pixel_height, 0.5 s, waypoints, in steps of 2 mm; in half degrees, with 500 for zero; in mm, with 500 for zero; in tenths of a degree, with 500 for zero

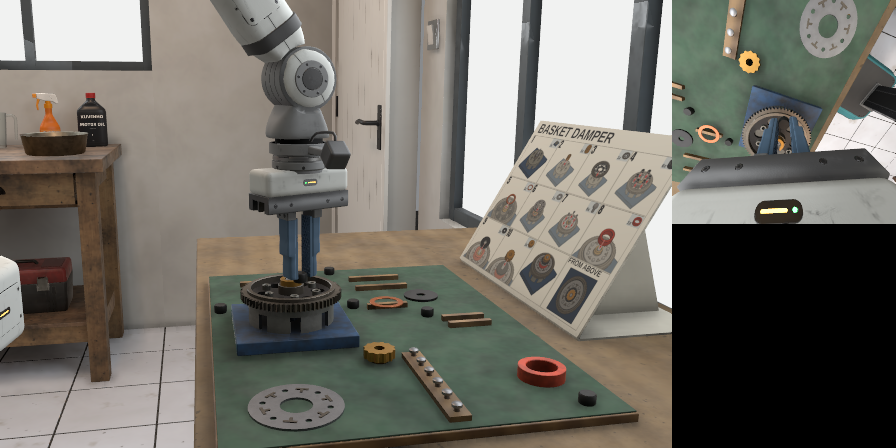R -43 220 794, 0 100 -1, -82 0 -57, 16. Base. Camera 1155, 0 21 98, 100 0 0

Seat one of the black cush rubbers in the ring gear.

R306277456501488500484 B500500500
